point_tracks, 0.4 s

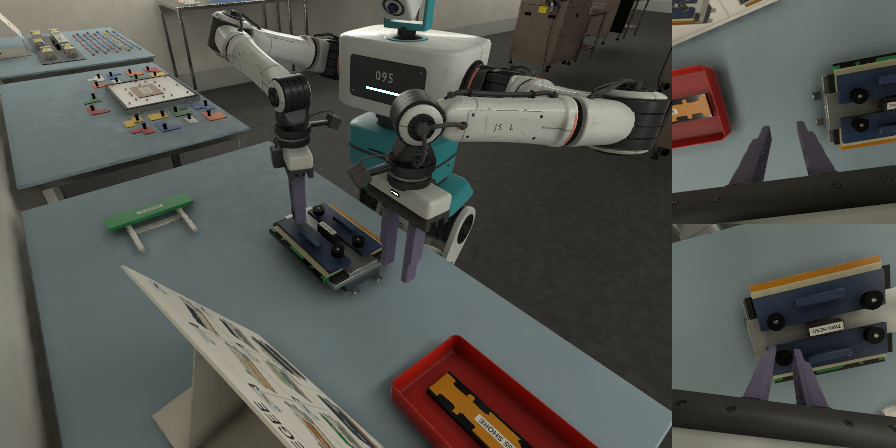R -81 -23 848, 0 81 58, 27 56 -78, 26. L 105 70 664, 0 81 58, -57 -48 66, 41. Base. Camera 1404, 0 -81 -59
0: (294.1, 162.6, 0.778)
1: (295.6, 206.8, 0.866)
2: (299.8, 218.2, 0.830)
10: (404.3, 205.2, 0.593)
11: (385.2, 254.8, 0.684)
12: (409.6, 274.5, 0.643)
base: (0.000, 0.000, 0.000)

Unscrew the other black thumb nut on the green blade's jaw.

0: (271.0, 153.8, 0.763)
1: (275.4, 200.8, 0.847)
2: (278.0, 209.7, 0.820)
10: (368.8, 188.0, 0.628)
11: (355.2, 237.4, 0.718)
12: (376.5, 255.1, 0.677)
